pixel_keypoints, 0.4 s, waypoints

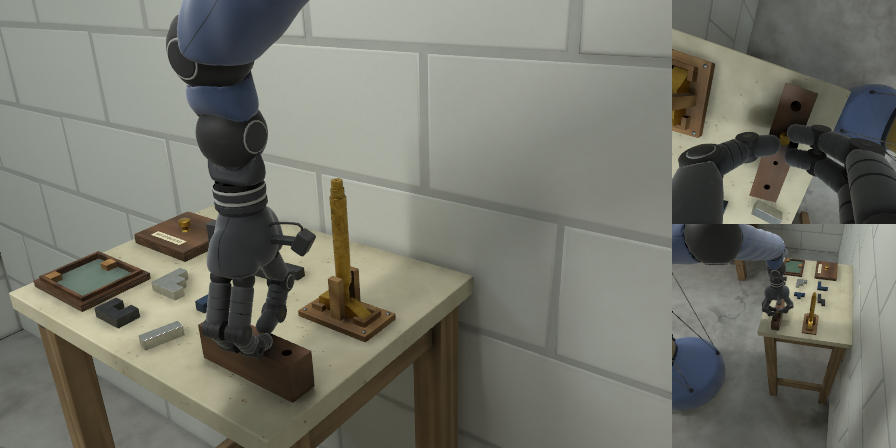R -95 143 827, 7 91 40, -42 39 -82, 6, tips 0 -16 159, 15 13 161, -15 12 160. Camera 509, -7 -91 -40

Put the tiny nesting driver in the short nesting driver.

R412540501428664498419676504t500503498i500496498m500497499
